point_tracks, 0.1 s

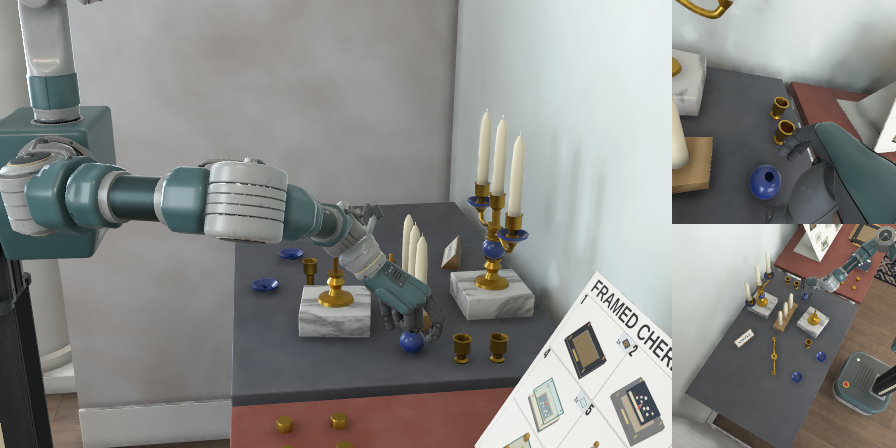R 128 178 1317, 12 84 53, 90 14 -42, 59, tips 15 10 124, 24 83 126, 6 84 125, -10 40 66, -21 39 60. Base. Camera 671, -1 -94 -34
0: (405.2, 270.7, 1.253)
1: (388.7, 322.7, 1.333)
2: (431.9, 331.6, 1.301)
3: (0.015, 0.010, 0.124)
4: (0.024, 0.083, 0.126)
5: (0.006, 0.084, 0.125)
6: (-0.010, 0.040, 0.066)
7: (-0.021, 0.039, 0.060)
base: (0.000, 0.000, 0.000)

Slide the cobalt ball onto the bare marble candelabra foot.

0: (405.9, 280.3, 1.267)
1: (389.7, 331.2, 1.348)
2: (432.4, 340.2, 1.315)
4: (0.024, 0.084, 0.126)
5: (0.006, 0.083, 0.125)
6: (-0.010, 0.040, 0.067)
7: (-0.021, 0.039, 0.059)
